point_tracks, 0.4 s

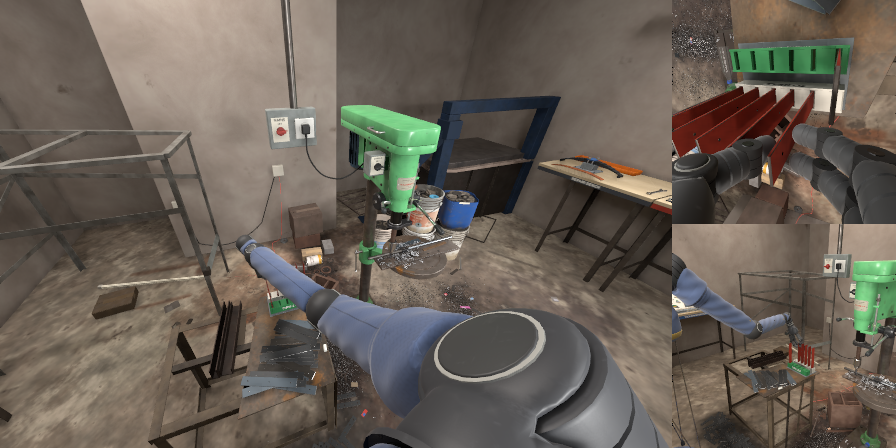R -313 241 1268, 26 60 76, -92 40 -1, 13, tips 0 -19 177, 15 17 178, -15 17 178. Base. Head -45 32. Camera 1083, 0 -85 -53
0: (260.8, 259.5, 1.177)
1: (275.3, 270.0, 1.268)
2: (269.2, 272.7, 1.268)
3: (0.000, -0.019, 0.177)
4: (0.015, 0.017, 0.178)
5: (-0.015, 0.017, 0.178)
base: (0.000, 0.000, 0.000)
head: (-0.786, 0.558)

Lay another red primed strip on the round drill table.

0: (260.7, 259.7, 1.177)
1: (274.5, 270.5, 1.268)
2: (269.9, 272.5, 1.268)
3: (0.000, -0.014, 0.177)
4: (0.015, 0.013, 0.178)
5: (-0.015, 0.013, 0.178)
head: (-0.784, 0.557)
